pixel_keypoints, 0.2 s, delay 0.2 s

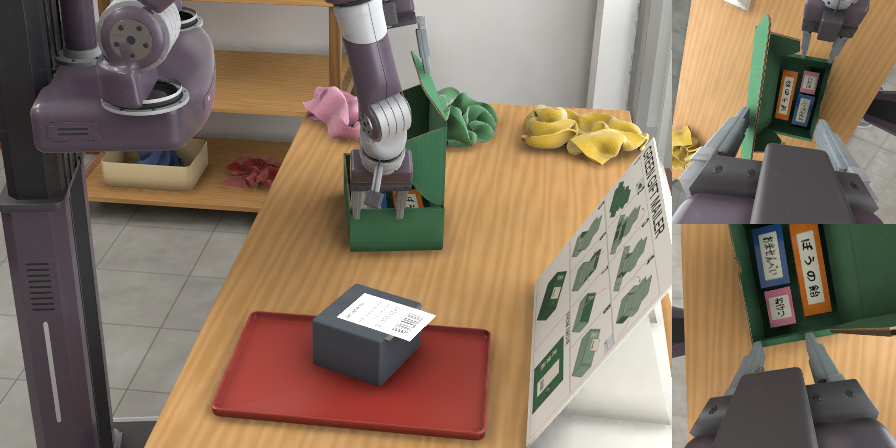R 69 -26 1834, -2 60 80, 100 -1 2, 59. L 100 -256 1884, 18 96 21, -98 18 4, 94. Base. Camera 896, 0 -89 -45

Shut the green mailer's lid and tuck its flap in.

R543410503515482503566482503 L521194507493305506559297509 B500500500
